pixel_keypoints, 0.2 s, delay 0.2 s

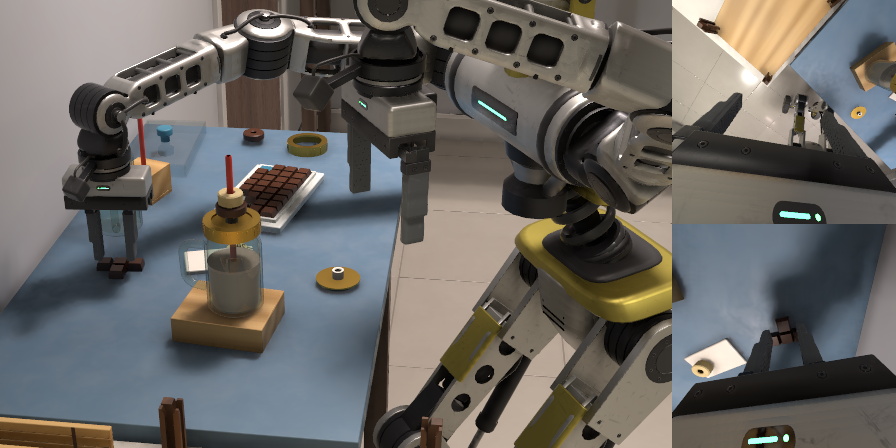R -307 36 1521, 1 89 45, -100 -1 4, 34. L 48 -20 1065, 0 89 45, -38 -42 82, 110. Base. Camera 762, 0 -89 -45

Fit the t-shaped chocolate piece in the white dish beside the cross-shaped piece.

R271424501299542501261541501 L550294500 B500500500
